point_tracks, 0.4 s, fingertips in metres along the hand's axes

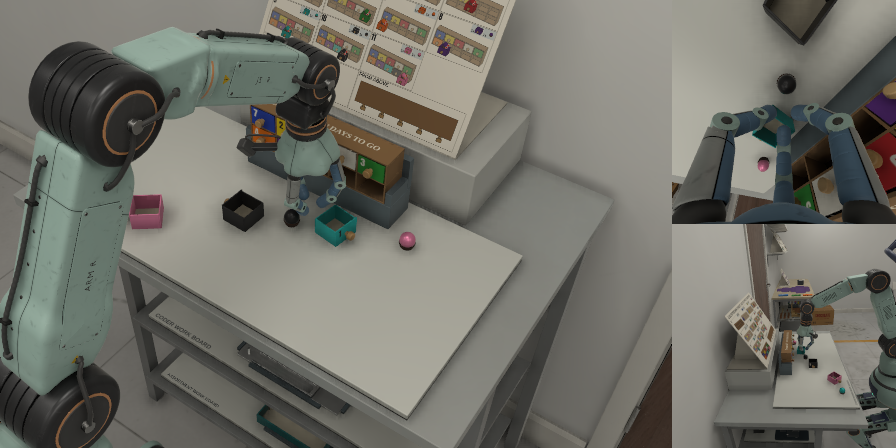R -42 -38 1270, 1 66 75, 49 -65 58, 20, tips 0 -18 147, 16 9 147, -16 9 147. Base. Camera 1732, 3 -71 -70
0: (306.1, 142.6, 1.180)
1: (302.1, 207.0, 1.258)
2: (315.0, 190.7, 1.282)
3 thumb: (0.000, -0.018, 0.147)
4 index: (0.016, 0.009, 0.147)
5 middle: (-0.016, 0.009, 0.147)
base: (0.000, 0.000, 0.000)

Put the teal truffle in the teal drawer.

0: (315.5, 149.3, 1.182)
1: (308.8, 216.3, 1.254)
2: (321.6, 200.7, 1.280)
3 thumb: (0.000, -0.018, 0.146)
5 middle: (-0.015, 0.009, 0.146)
